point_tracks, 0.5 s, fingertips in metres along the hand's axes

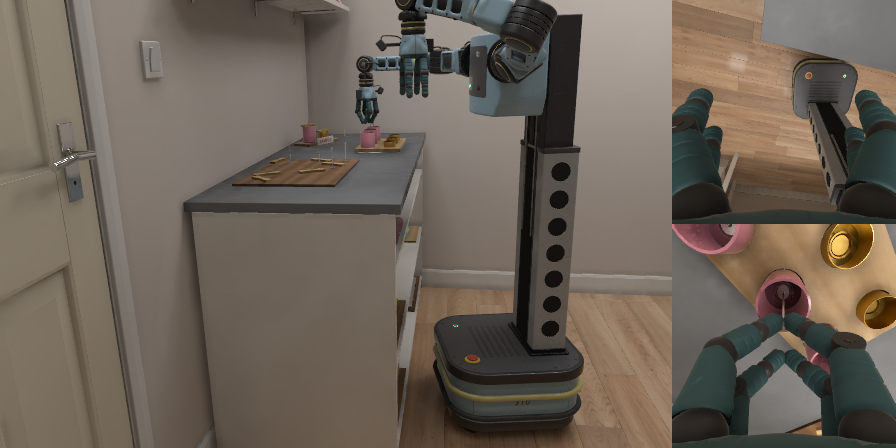R 128 -427 2353, 4 96 27, 65 18 -74, 0, tips 18 -7 132, 19 7 132, -19 7 131, -19 -6 132. L 193 -331 1429, 4 96 27, -2 -27 96, 112, tips 19 66 131, 19 -66 131, -19 -66 131, -19 66 131. Base. Camera 1171, -4 -96 -27
0: (365.5, 88.9, 2.321)
1: (364.5, 118.8, 2.361)
2: (367.9, 119.0, 2.346)
3 thumb: (0.018, -0.007, 0.132)
4 index: (0.019, 0.007, 0.132)
5 middle: (-0.019, 0.007, 0.131)
6 ring: (-0.019, -0.006, 0.132)
10: (412.3, 39.6, 1.397)
11: (408.7, 88.8, 1.493)
12: (416.4, 91.4, 1.366)
13 thumb: (0.019, 0.066, 0.131)
14 index: (0.019, -0.066, 0.131)
15 middle: (-0.019, -0.066, 0.131)
16 ring: (-0.019, 0.066, 0.131)
base: (0.000, 0.000, 0.000)

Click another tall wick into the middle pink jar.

0: (365.5, 88.9, 2.321)
1: (363.0, 118.7, 2.367)
2: (369.4, 119.1, 2.339)
3 thumb: (0.018, -0.018, 0.131)
4 index: (0.019, 0.017, 0.131)
5 middle: (-0.019, 0.016, 0.130)
6 ring: (-0.019, -0.016, 0.131)
10: (412.2, 39.5, 1.397)
11: (408.7, 88.8, 1.493)
12: (416.4, 91.4, 1.366)
